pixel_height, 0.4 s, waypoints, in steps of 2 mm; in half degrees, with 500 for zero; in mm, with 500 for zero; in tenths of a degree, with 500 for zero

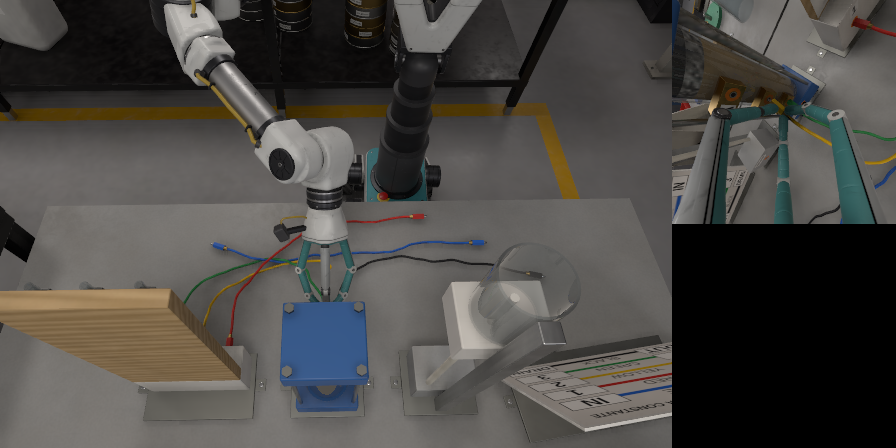R -14 771 260, 1 77 -64, -1 64 77, 9, tips 0 -17 199, 8 3 198, -7 3 198. Base. Camera 1738, 0 87 50, 100 0 0

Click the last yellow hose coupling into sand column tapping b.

R324314488500500500491t500500500i488498496m512498496 B500500500
